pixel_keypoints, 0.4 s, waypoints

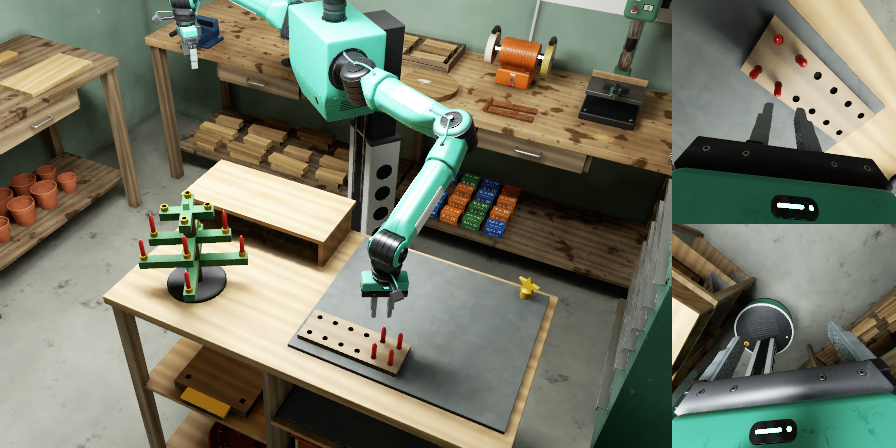R -497 -566 2217, -2 78 62, -41 -58 71, 110. L 114 220 1630, -3 78 62, -100 0 -6, 28. Base. Camera 1319, 2 -78 -62

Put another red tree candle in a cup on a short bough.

R350201500 L551593511537644511556644511 B500500500
